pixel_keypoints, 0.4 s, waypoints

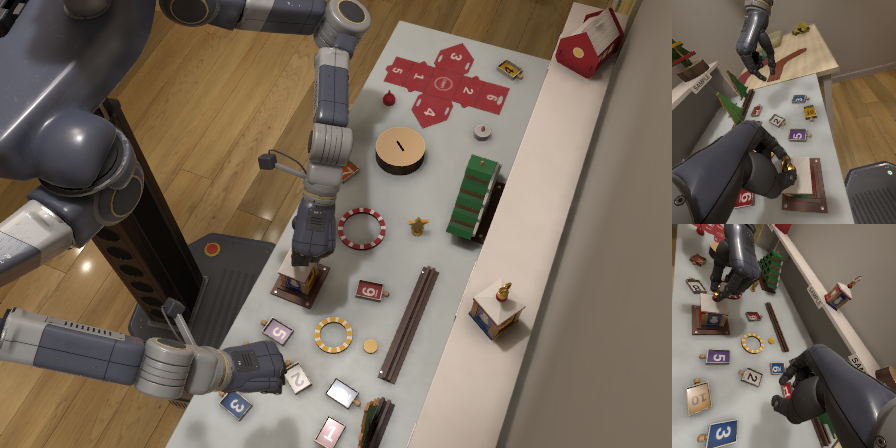R -121 249 1090, 5 51 86, 93 -34 15, 8, tips 15 30 124, 16 62 125, 6 44 74, -10 40 66, -21 39 60. L -75 61 1246, -23 49 84, 3 -86 50, 4, tips 16 -32 124, 16 -57 126, 6 -46 63, -10 -43 56, -22 -41 51. Base. Camera 1208, -4 -51 -86

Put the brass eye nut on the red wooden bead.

R415686500419727500433720500t500500500i500501500m501500500r500500500l500500501 L469512494462541498456553502t500485495i502514495m500500500r500500500l500500500
